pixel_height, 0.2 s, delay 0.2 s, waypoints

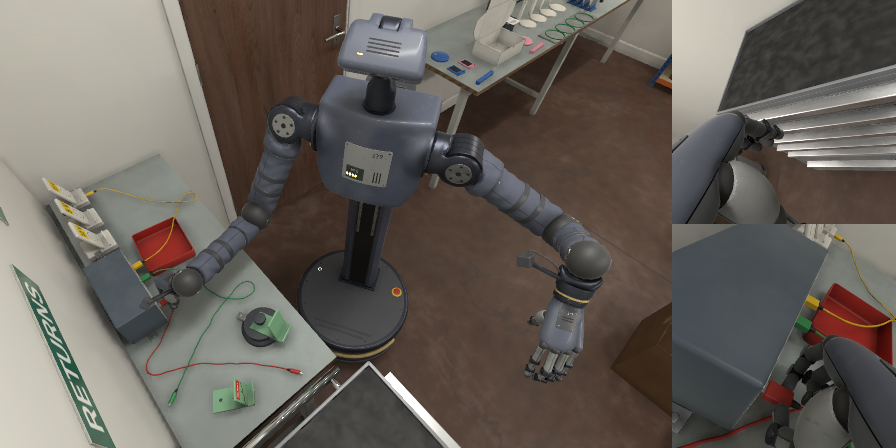R -460 1066 509, -16 98 -15, -69 0 73, 4, tips 19 34 107, 19 62 109, 6 45 63, -10 43 56, -22 41 51. L 441 785 285, 0 100 0, 31 0 95, 96, tips 15 12 123, 21 -106 124, 4 -106 125, -13 -107 122, -28 -104 102. Base. Camera 1107, 3 79 61, 100 -4 0

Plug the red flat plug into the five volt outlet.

R165301041501502502496t502525483i505474481m500500500r500499501l501499501 L531346322 B500500500
